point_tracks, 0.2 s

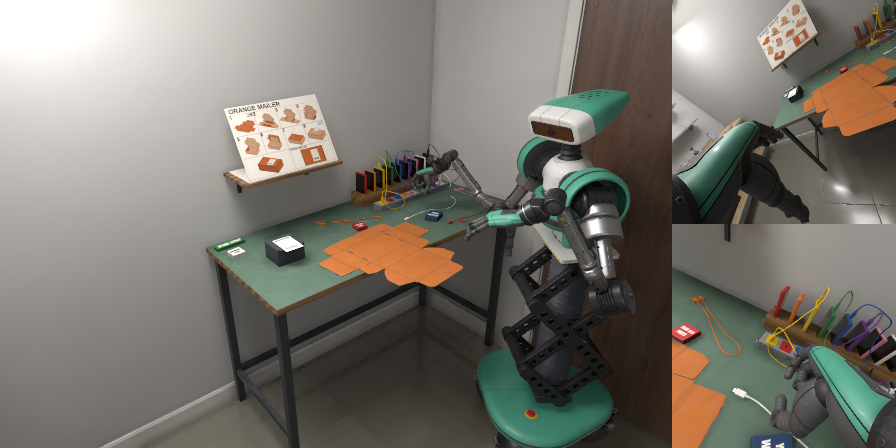R 375 -143 2175, -21 94 27, -60 -35 72, 14, tips 17 27 107, 18 67 108, 6 44 74, -10 40 66, -22 39 59. L 435 55 1356, -19 82 54, 84 42 -35, 96, tips 15 12 123, 21 -106 124, 4 -106 125, -13 -107 122, -28 -104 102. Base. Camera 1763, -4 -91 -42
0: (424.5, 165.8, 2.142)
1: (420.2, 192.6, 2.162)
2: (414.9, 190.4, 2.187)
3: (0.017, 0.027, 0.107)
4: (0.018, 0.067, 0.108)
5: (0.006, 0.044, 0.074)
6: (-0.010, 0.040, 0.066)
7: (-0.022, 0.039, 0.059)
10: (504.6, 206.7, 1.292)
11: (508.2, 251.4, 1.336)
12: (469.4, 233.5, 1.376)
13: (0.015, 0.012, 0.123)
14: (0.021, -0.106, 0.124)
15: (0.004, -0.106, 0.125)
16: (-0.013, -0.107, 0.122)
17: (-0.028, -0.104, 0.102)
base: (0.000, 0.000, 0.000)

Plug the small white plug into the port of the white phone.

0: (422.8, 173.2, 2.152)
1: (417.1, 199.7, 2.161)
2: (411.8, 197.6, 2.186)
3: (0.017, 0.026, 0.107)
7: (-0.021, 0.039, 0.059)
10: (504.6, 206.7, 1.292)
11: (508.2, 251.4, 1.336)
12: (469.4, 233.5, 1.377)
